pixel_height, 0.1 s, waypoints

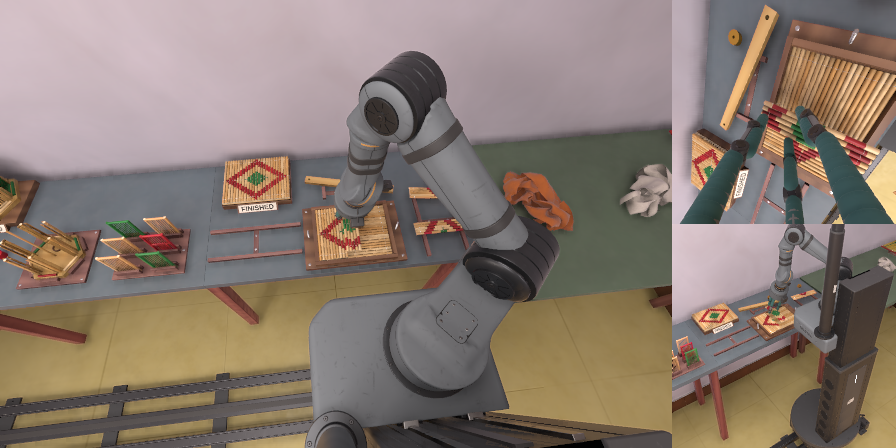R 39 778 479, -4 93 37, 91 18 -37, 50. Base. Head -6 61. Camera 866, 0 87 49, 100 0 0

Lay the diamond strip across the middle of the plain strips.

R356212072500500500495 B500500500 E498499
